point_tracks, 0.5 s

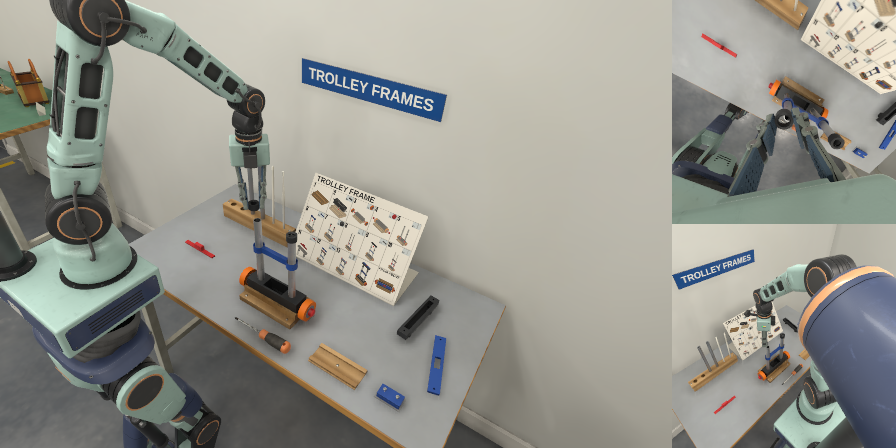R -223 -63 1119, -6 79 61, 98 -7 19, 28. Base. Camera 974, 6 -80 -60
0: (249.5, 160.3, 1.046)
1: (243.4, 200.1, 1.114)
2: (261.5, 199.0, 1.123)
base: (0.000, 0.000, 0.000)

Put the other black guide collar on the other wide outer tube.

0: (252.5, 162.6, 1.037)
1: (248.2, 202.7, 1.106)
2: (262.4, 201.8, 1.113)
